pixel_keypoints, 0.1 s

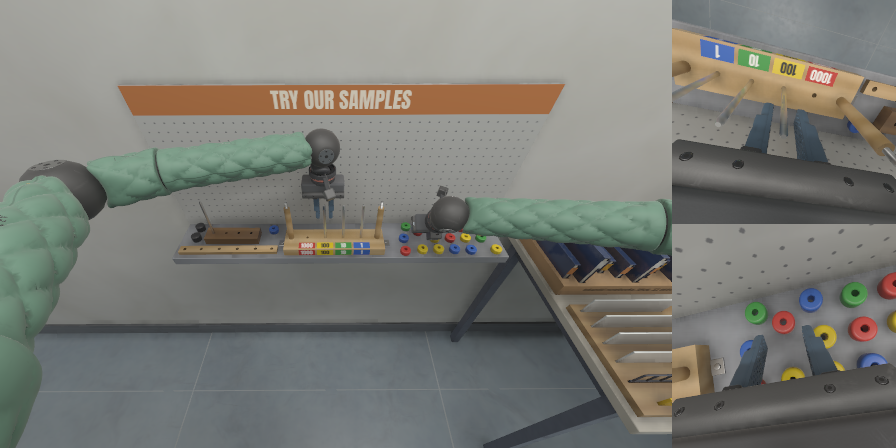R 271 17 858, 0 19 98, 100 0 0, 42. L -34 -31 793, 0 71 70, -100 0 0, 26. Base. Head 0 44. Camera 662, 0 -72 -70

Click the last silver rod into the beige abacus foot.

R598495500 L485418470479472473495472473 B500500500 E501500
